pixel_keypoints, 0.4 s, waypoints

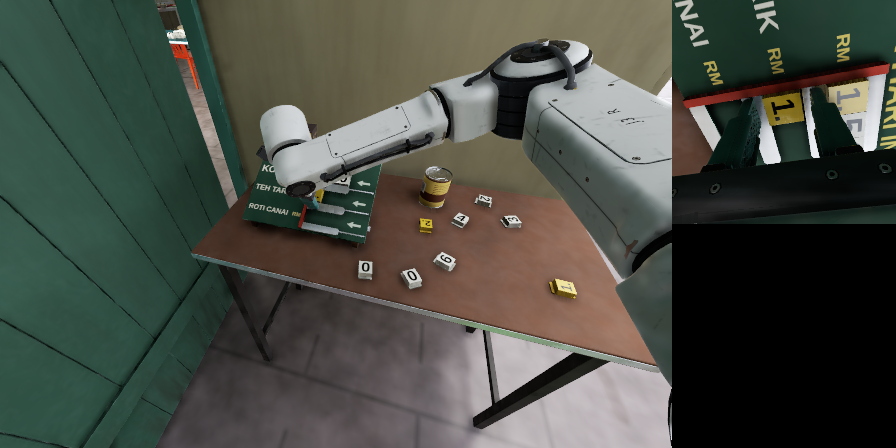R -50 -74 638, 13 30 94, 24 -93 26, 48. Base. Head -49 43. Camera 477, 0 -73 -68

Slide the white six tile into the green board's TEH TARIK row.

R466413483474472484482431488 B500500500 E501500
